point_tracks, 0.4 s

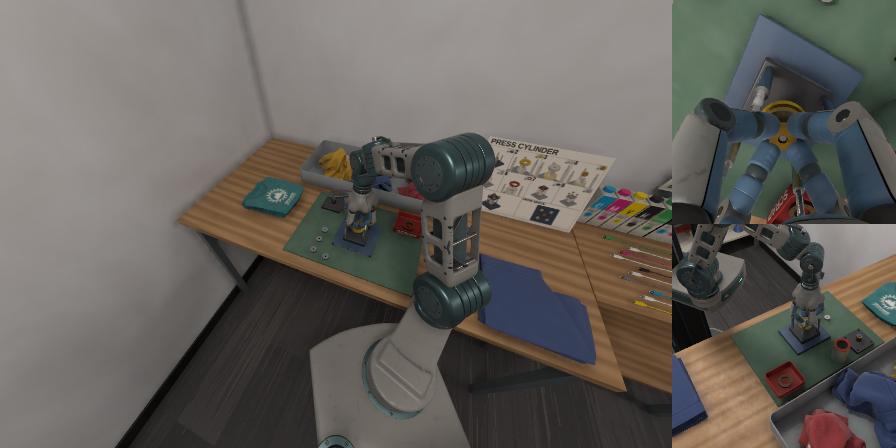R 83 -9 827, 0 64 77, 63 -59 50, 16, tips 0 -18 154, 17 0 156, 0 17 156, -18 0 156. Base. Camera 733, 0 -65 -76
0: (360.2, 196.6, 0.736)
1: (354.6, 223.4, 0.818)
2: (360.4, 217.6, 0.836)
3: (0.000, -0.018, 0.154)
4: (0.017, 0.000, 0.156)
5: (0.000, 0.017, 0.156)
6: (-0.018, 0.000, 0.156)
base: (0.000, 0.000, 0.000)

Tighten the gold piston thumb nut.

0: (360.1, 196.6, 0.734)
1: (355.5, 222.1, 0.821)
2: (359.4, 219.0, 0.831)
3: (0.000, -0.007, 0.149)
4: (-0.004, 0.000, 0.144)
5: (0.000, -0.004, 0.144)
6: (0.004, 0.000, 0.144)
